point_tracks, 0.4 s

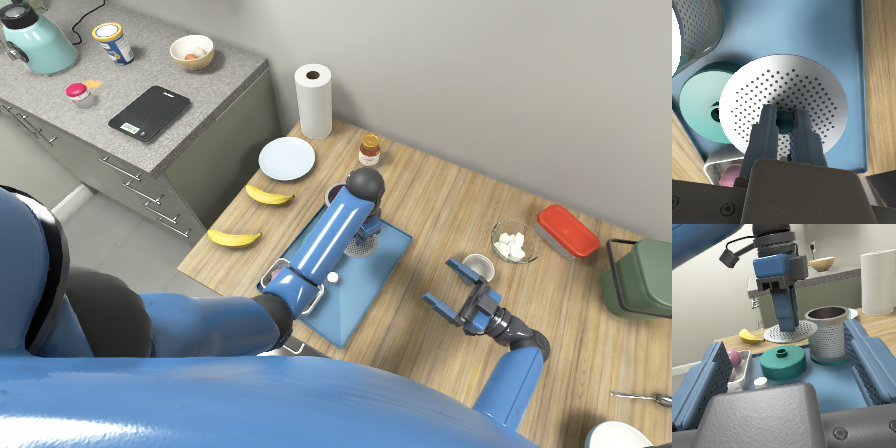R 236 126 738, -78 -60 19, 62 -69 38, 94. L 58 33 850, 0 49 87, 52 74 -42, 14. Base. Camera 917, 0 -49 -87
0: (486.3, 314.0, 0.716)
1: (427.1, 298.9, 0.716)
2: (452.4, 260.7, 0.760)
10: (360.8, 211.8, 0.746)
11: (361.1, 240.9, 0.843)
12: (353.8, 230.9, 0.858)
base: (0.000, 0.000, 0.000)

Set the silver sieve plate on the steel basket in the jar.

10: (355.6, 193.0, 0.759)
11: (355.8, 221.0, 0.861)
12: (350.0, 216.6, 0.867)
